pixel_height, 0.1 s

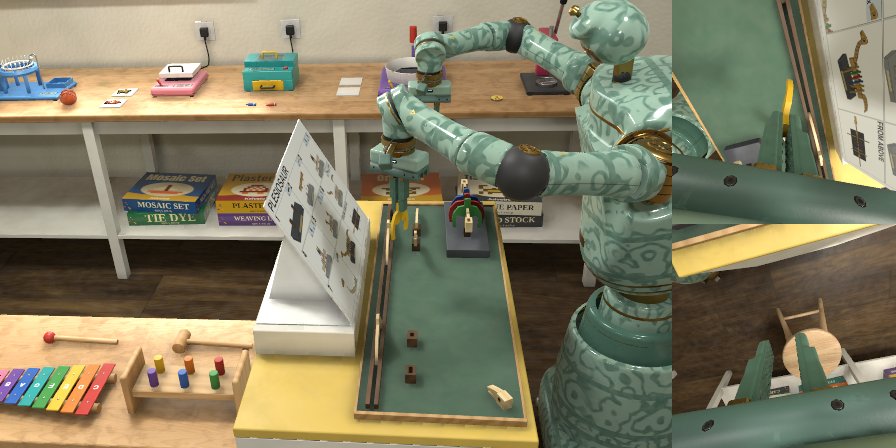R 214 746 1839, 0 100 0, -99 0 11, 24. L 95 705 1318, 0 100 0, -81 0 58, 5. Base. Camera 927, -3 49 87, 100 5 0

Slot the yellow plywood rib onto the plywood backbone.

R428125180 L412193221500518500495 B500500500
